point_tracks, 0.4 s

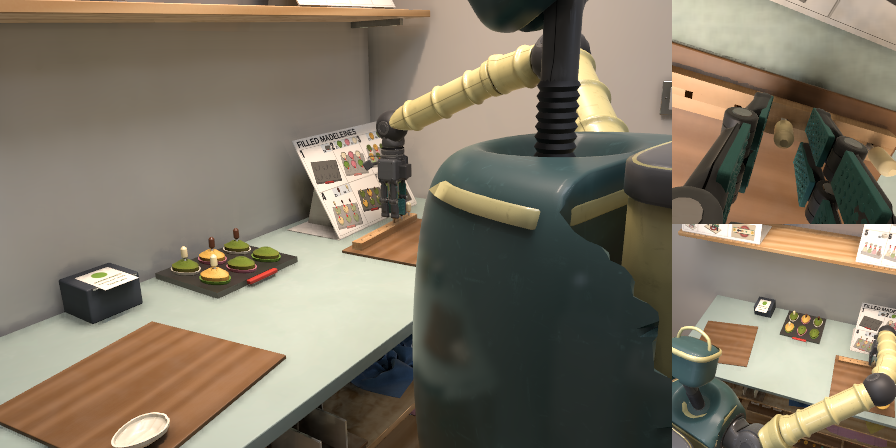R 161 -41 1642, 5 95 29, 57 -27 78, 30. Base. Camera 514, -5 -96 -29
0: (392.0, 166.0, 1.606)
1: (388.4, 210.6, 1.622)
2: (397.3, 206.1, 1.661)
base: (0.000, 0.000, 0.000)

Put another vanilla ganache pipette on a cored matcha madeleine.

0: (392.2, 168.6, 1.608)
1: (388.5, 213.2, 1.624)
2: (397.3, 208.6, 1.663)
